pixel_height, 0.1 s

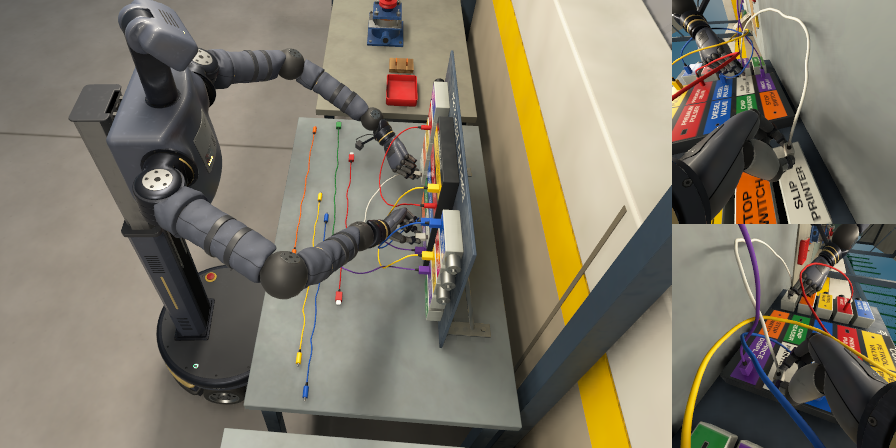R 221 1120 851, 84 53 -7, 9 0 100, 5, tips 16 32 124, 16 59 125, 6 45 62, -11 43 56, -22 41 51. L 254 1182 1154, 81 57 -8, 9 2 100, 4, tips 15 -33 124, 16 -61 125, 7 -45 62, -11 -43 56, -22 -41 50. Base. Camera 1260, 0 78 62, 100 0 0

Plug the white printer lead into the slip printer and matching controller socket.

R421236138500501500495t503535483i507465481m500500500r500500499l501500500 L417172075500499500496t503469486i507535481m500500500r500500500l500500500 B500500500
